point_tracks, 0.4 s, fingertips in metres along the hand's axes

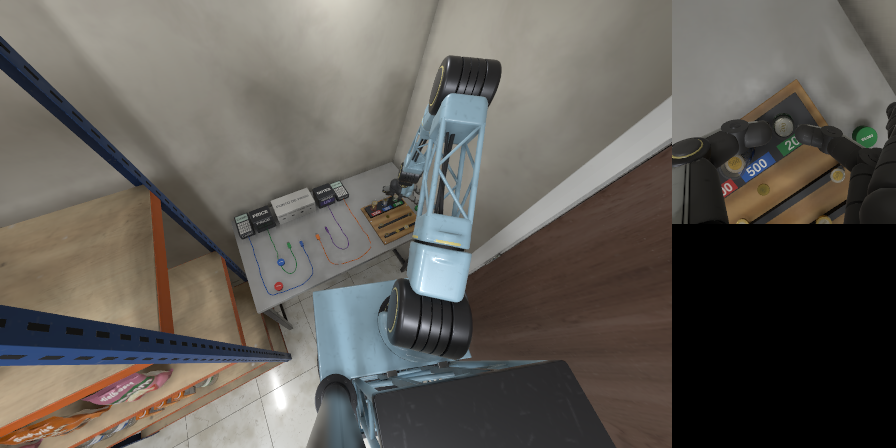R 331 -159 1223, 7 21 98, 98 18 -10, 24, tips 0 -25 158, 30 116 164, 0 22 160, -30 116 164. Base. Camera 1828, 0 -52 -85
0: (400.3, 185.8, 1.106)
1: (391.6, 193.3, 1.225)
2: (399.6, 194.6, 1.221)
3 thumb: (0.000, -0.025, 0.158)
4 index: (0.030, 0.116, 0.164)
5 middle: (0.000, 0.022, 0.160)
6 ring: (-0.030, 0.116, 0.164)
base: (0.000, 0.000, 0.000)

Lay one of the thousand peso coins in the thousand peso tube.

0: (400.7, 185.5, 1.102)
1: (391.2, 192.9, 1.221)
2: (400.5, 194.4, 1.216)
3 thumb: (0.000, -0.028, 0.158)
4 index: (0.030, 0.123, 0.158)
5 middle: (0.000, 0.025, 0.160)
6 ring: (-0.030, 0.125, 0.157)
